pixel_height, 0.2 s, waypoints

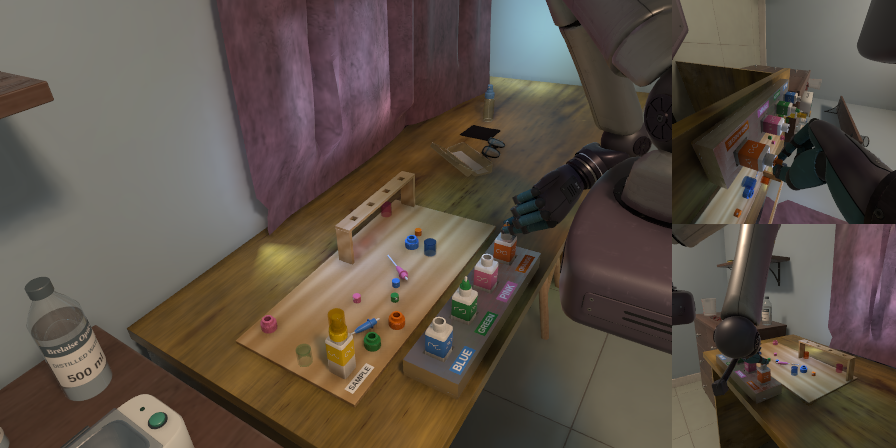R 265 526 773, -74 58 34, -42 -1 -91, 0, tips 15 36 125, 16 57 126, 7 44 67, -10 41 60, -21 40 54. Base. Camera 635, -5 54 84, 100 9 0

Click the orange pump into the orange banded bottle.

R509227103t503515495i503484494m500500498r500501498l500501499
